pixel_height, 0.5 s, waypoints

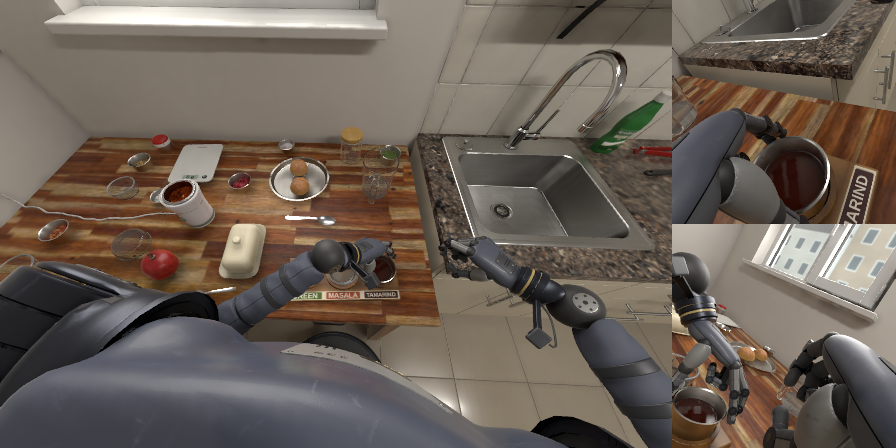R 249 488 210, -54 76 37, -49 -64 59, 11, tips 18 28 106, 17 65 108, 7 43 74, -10 40 66, -21 39 59. L 124 607 234, 31 94 -15, -68 11 -73, 95, tips 15 8 124, 24 -102 125, 6 -102 125, -10 -41 64, -22 -40 57. Base. Head 17 58. Camera 660, 0 85 53, 100 0 0

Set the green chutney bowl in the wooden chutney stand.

R442258172500501500501t500500499i500500500m500500500r500500499l500500500 L366254111500500500499t500500500i500500500m500500500r500501502l500500501 B501500500 E501500
